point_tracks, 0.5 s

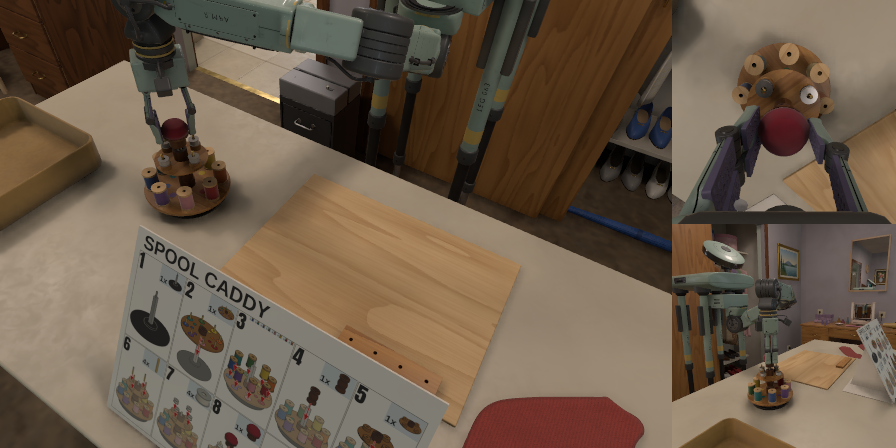R -304 -182 873, -5 68 73, 94 -21 26, 48. Base. Camera 709, 5 -68 -73
0: (158.8, 67.2, 0.785)
1: (154.4, 129.1, 0.864)
2: (191.7, 123.4, 0.882)
base: (0.000, 0.000, 0.000)

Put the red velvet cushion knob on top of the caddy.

0: (159.0, 69.8, 0.789)
1: (155.8, 131.1, 0.869)
2: (190.9, 125.7, 0.886)
